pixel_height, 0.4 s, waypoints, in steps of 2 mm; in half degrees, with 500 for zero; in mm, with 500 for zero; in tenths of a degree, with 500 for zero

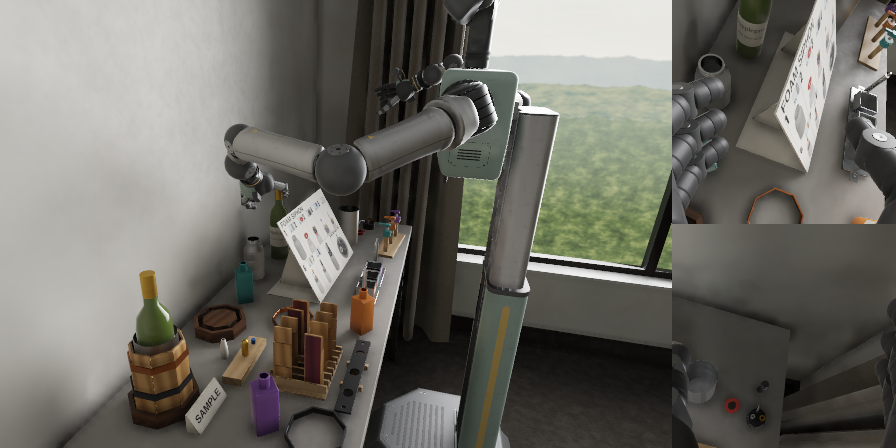R 184 160 1807, -81 50 29, 8 -41 91, 126, tips 0 -75 145, 23 74 147, 0 74 147, -23 74 147. L -188 383 1210, 15 59 79, 98 -20 -4, 81, tips 0 52 145, 23 -47 146, 0 -47 146, -23 -47 146. Base. Camera 1533, 1 36 93, 100 -3 0

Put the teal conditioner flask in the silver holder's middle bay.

R379102686500500500500 L256227527479481507492t500492500i500505500m500505500r500505500 B500500500
